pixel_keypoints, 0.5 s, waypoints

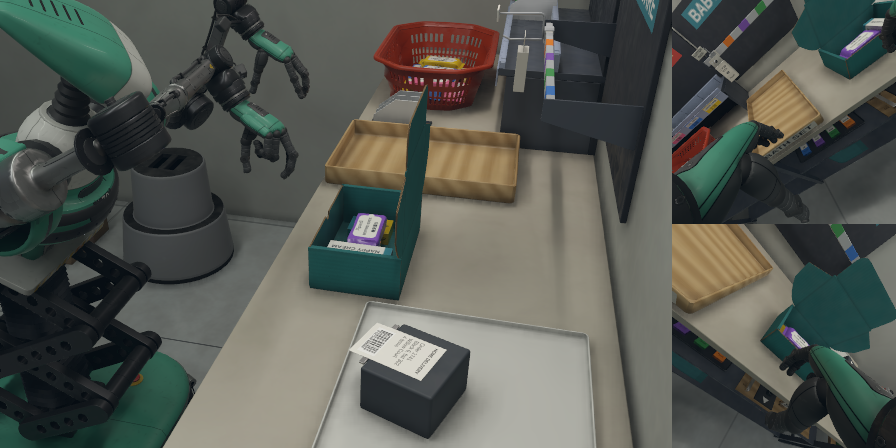R -136 -109 1430, -4 93 36, 97 12 -20, 63, tips 15 7 125, 24 86 126, 6 85 126, -10 40 66, -21 39 59. L -134 -306 1676, 0 87 50, -97 -12 21, 96, tips 15 12 123, 21 -106 124, 4 -106 125, -13 -107 122, -28 -104 102. Base. Camera 1521, 0 -87 -50

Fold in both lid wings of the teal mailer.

R430342431422427453460431446t501503500i500497499m500498499r500500501l500499500 L444224479438309479484292469 B500500500
